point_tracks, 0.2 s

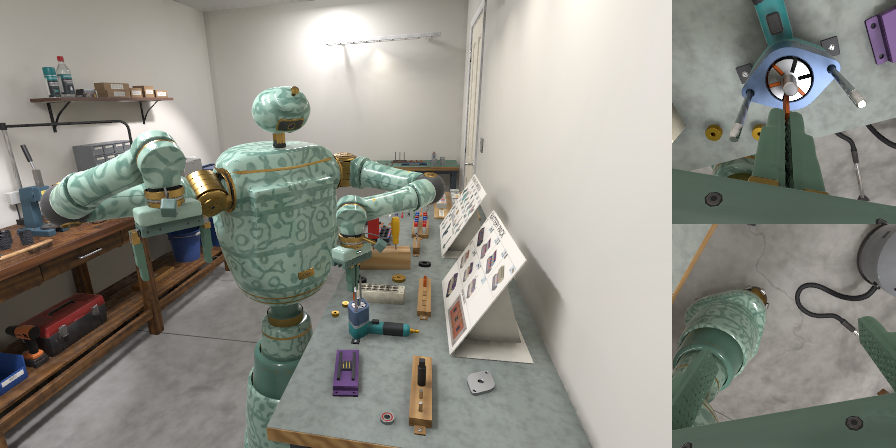R -308 78 765, 4 95 30, -78 22 -59, 110. L 46 171 1078, 3 96 28, -69 23 -69, 2. Base. Camera 613, -4 -95 -29
0: (166.1, 203.6, 0.729)
1: (208.9, 254.5, 0.803)
2: (140.9, 273.3, 0.727)
10: (350.9, 244.0, 1.044)
11: (349.0, 286.7, 1.071)
12: (354.3, 284.0, 1.086)
base: (0.000, 0.000, 0.000)

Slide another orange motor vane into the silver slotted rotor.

0: (166.2, 203.6, 0.729)
1: (209.0, 254.6, 0.803)
2: (141.0, 273.3, 0.727)
10: (351.1, 245.0, 1.043)
11: (349.6, 287.4, 1.072)
12: (354.4, 284.9, 1.086)
